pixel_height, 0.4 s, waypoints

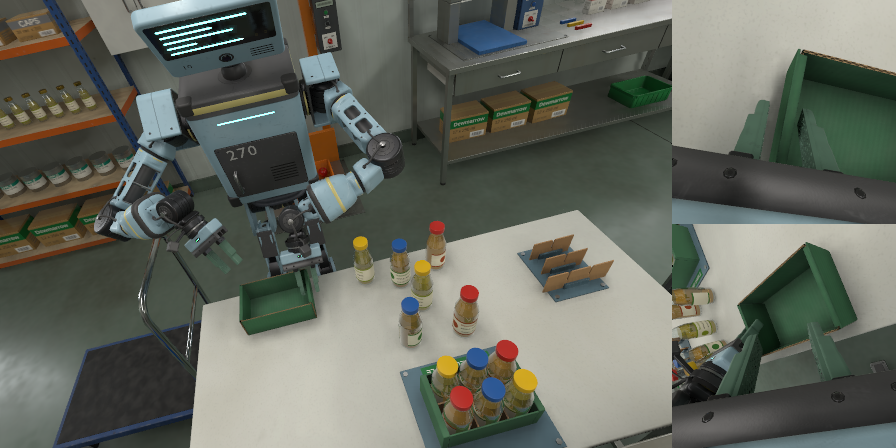R -394 701 636, 54 75 -38, -81 59 2, 47. L -198 818 618, 9 85 -51, -98 -1 -20, 30. Base. Camera 878, -10 68 73, 99 15 0

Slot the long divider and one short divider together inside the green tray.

R234253209518504470503 L306275114503502497503 B500500500
